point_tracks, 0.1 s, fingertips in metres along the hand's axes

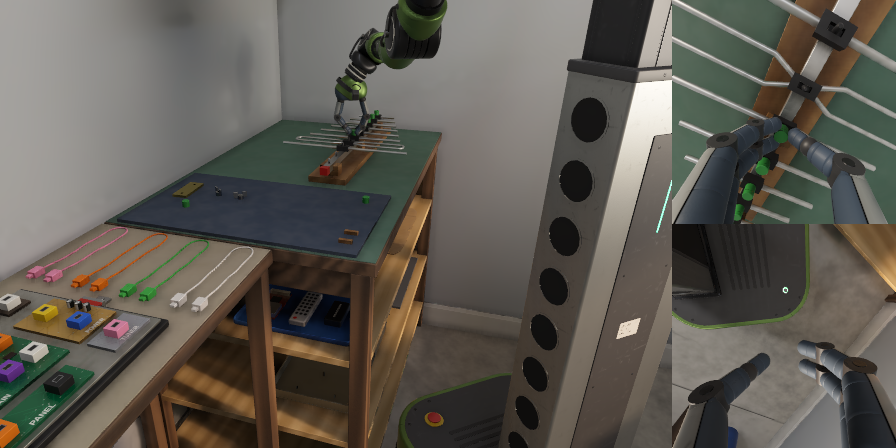R 599 194 1256, -5 85 52, -37 -50 78, 30, tips 0 -24 146, 12 23 147, -12 23 147. L 49 -276 1487, 6 89 45, -100 7 -1, 7, tips 0 12 146, 12 -11 147, -12 -12 147. Base. Camera 1260, 0 -91 -42
0: (594.1, 262.3, 1.193)
1: (586.5, 308.4, 1.236)
2: (571.4, 295.7, 1.275)
3 thumb: (0.000, -0.024, 0.146)
4 index: (0.012, 0.023, 0.147)
5 middle: (-0.012, 0.023, 0.147)
10: (350.0, 86.2, 1.433)
11: (347.3, 128.3, 1.486)
12: (356.5, 127.7, 1.487)
13 thumb: (0.000, 0.012, 0.146)
14 index: (0.012, -0.011, 0.147)
15 middle: (-0.012, -0.012, 0.147)
base: (0.000, 0.000, 0.000)

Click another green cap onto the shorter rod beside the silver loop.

0: (594.1, 262.2, 1.193)
1: (586.5, 308.4, 1.236)
2: (571.4, 295.7, 1.276)
10: (350.0, 86.4, 1.434)
11: (346.3, 128.5, 1.487)
12: (357.5, 127.7, 1.487)
13 thumb: (0.000, 0.016, 0.146)
14 index: (0.012, -0.015, 0.147)
15 middle: (-0.012, -0.015, 0.147)
